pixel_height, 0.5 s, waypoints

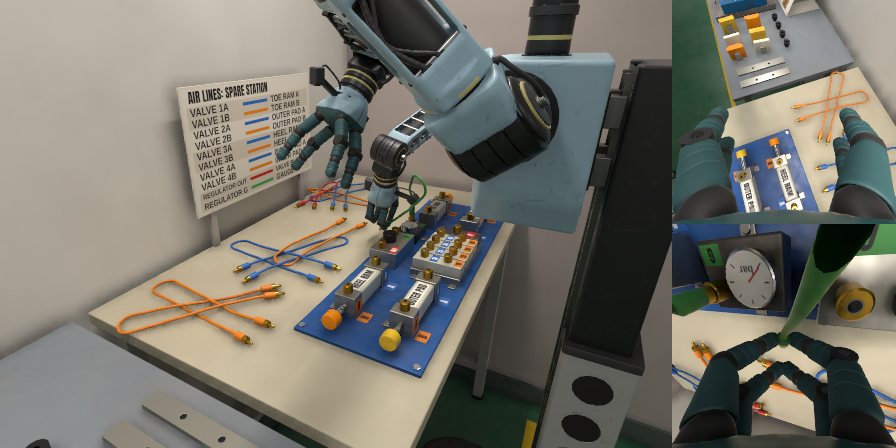R 113 439 1014, -3 94 34, -52 28 -81, 7, tips 19 -12 129, 19 12 130, -19 3 130, -19 -6 130. L -39 181 644, -50 77 -41, -64 0 77, 112, tips 19 66 131, 19 -66 131, -19 -66 131, -19 66 131. Base. Camera 495, -1 40 92, 100 2 0

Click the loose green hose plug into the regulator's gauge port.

R385180174448518459493t500530480i500457464m500461462r500540463 L312165314 B500500500
